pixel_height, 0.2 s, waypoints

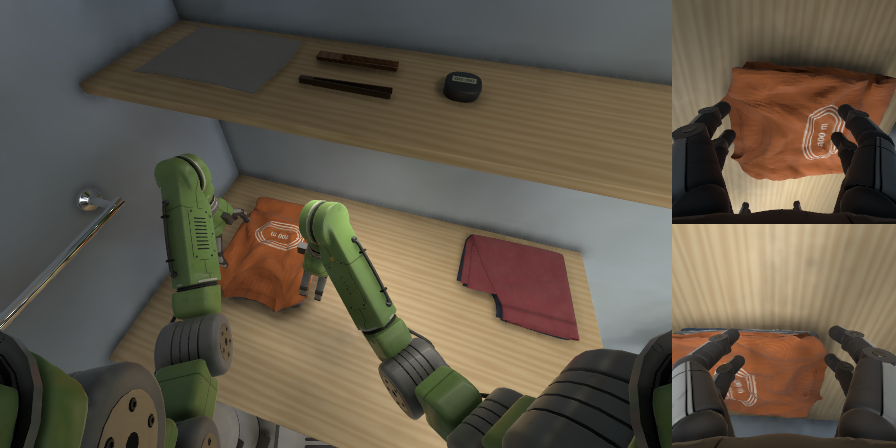R -45 668 320, -10 99 8, -26 5 -96, 100, tips 18 -58 147, 18 58 146, -18 58 146, -18 -58 147. L -283 637 404, 2 100 8, 26 -8 96, 120, tips 19 68 147, 18 -68 147, -18 -68 147, -18 68 147. Base. Head 0 54. Camera 793, 0 81 58, 100 0 0

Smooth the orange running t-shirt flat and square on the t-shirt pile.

R315269133501500497500t500500500i500500501m500500501r500500500 L229238156500500500499t500500500i500501499m500501499r500500500 B500500500
